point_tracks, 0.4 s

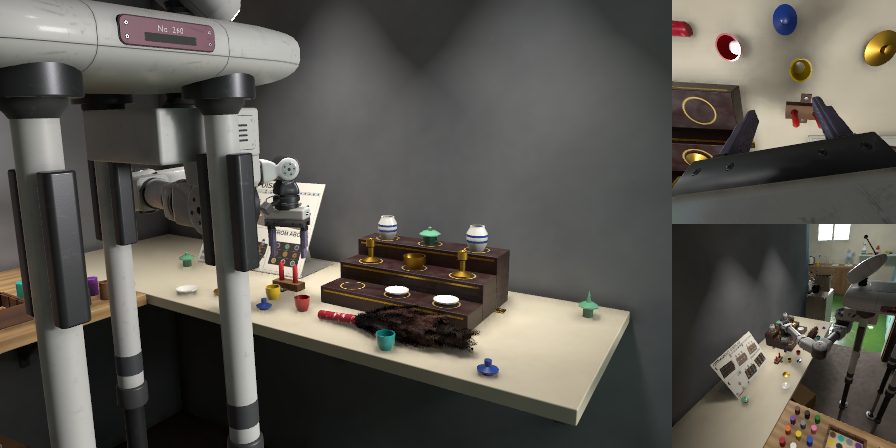R -125 75 1485, 2 98 20, -95 -4 32, 75. Base. Camera 485, -2 -98 -20
0: (285.8, 206.8, 1.461)
1: (304.4, 252.5, 1.470)
2: (271.3, 250.5, 1.500)
base: (0.000, 0.000, 0.000)

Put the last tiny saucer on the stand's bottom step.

0: (248.7, 215.2, 1.483)
1: (267.6, 259.9, 1.496)
2: (234.5, 258.4, 1.518)
